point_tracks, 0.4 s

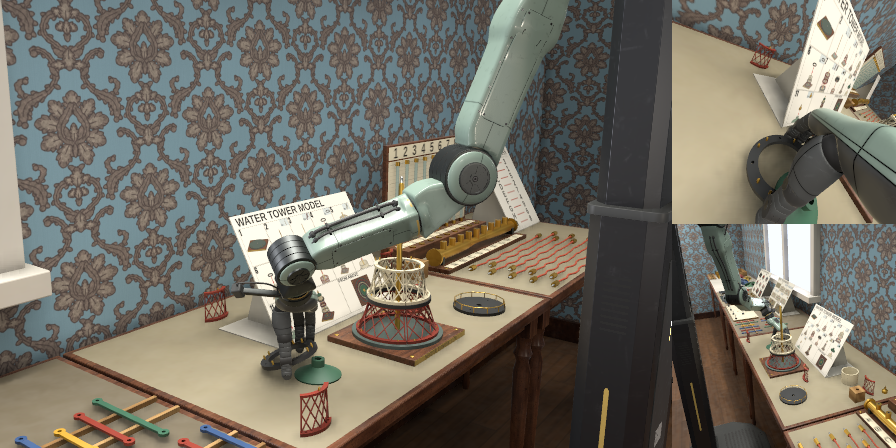R -90 260 1394, 2 98 22, 2 -22 98, 110, tips 20 -10 148, 28 121 149, 5 117 150, -16 114 145. Base. Camera 1348, 1 -98 -22
0: (287.1, 297.3, 1.367)
1: (286.1, 369.4, 1.330)
2: (291.6, 342.9, 1.457)
3: (0.020, -0.010, 0.148)
4: (0.028, 0.121, 0.149)
5: (0.005, 0.117, 0.150)
6: (-0.016, 0.114, 0.145)
base: (0.000, 0.000, 0.000)

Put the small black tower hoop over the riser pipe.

0: (287.1, 295.9, 1.367)
1: (286.4, 366.3, 1.337)
2: (291.3, 342.9, 1.449)
3: (0.020, 0.005, 0.151)
4: (0.027, 0.107, 0.152)
5: (0.006, 0.112, 0.150)
6: (-0.016, 0.113, 0.146)
